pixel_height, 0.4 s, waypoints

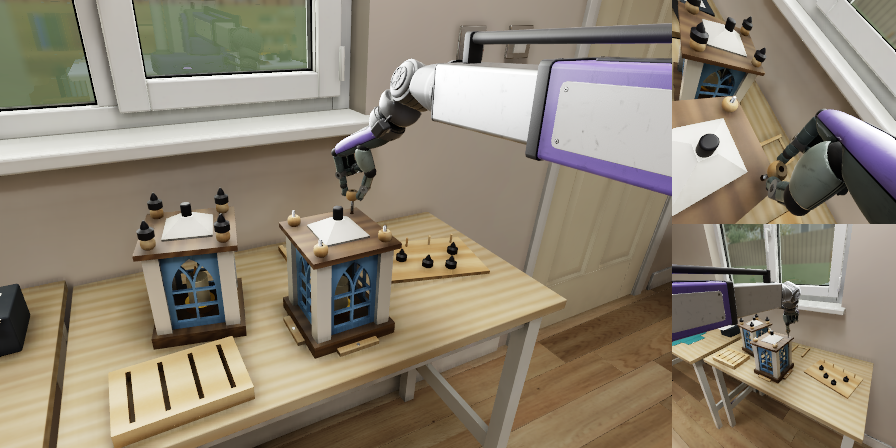R 32 310 766, 2 100 0, -82 1 57, 3, tips 15 29 122, 16 61 122, 7 33 70, -8 29 65, -16 31 58. Base. Camera 550, 0 44 90, 100 -1 0

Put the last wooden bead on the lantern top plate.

R350192237500500500497t502512496i501490497m500500500r499500498l501500501 B500500500
